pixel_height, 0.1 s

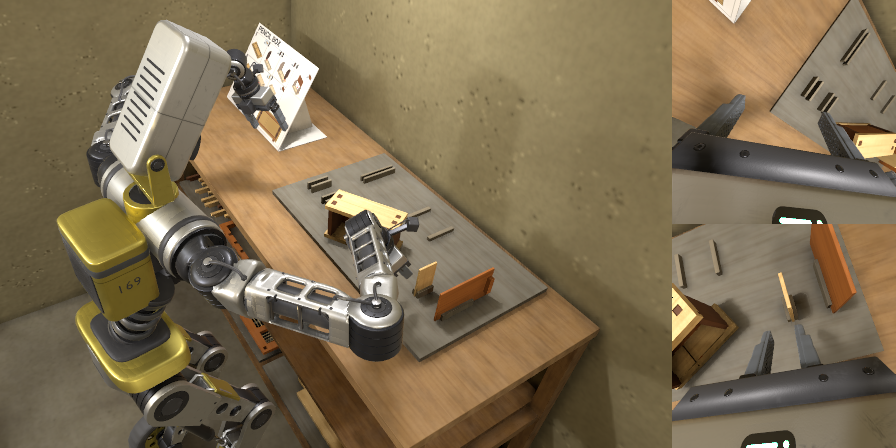R 195 893 886, 51 81 28, 47 1 -88, 30. L -153 807 1355, 38 91 14, 81 -27 -51, 99. Base. Camera 1014, 3 65 76, 100 -5 0

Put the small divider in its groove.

R406274110500492499500 L268124207 B500500500
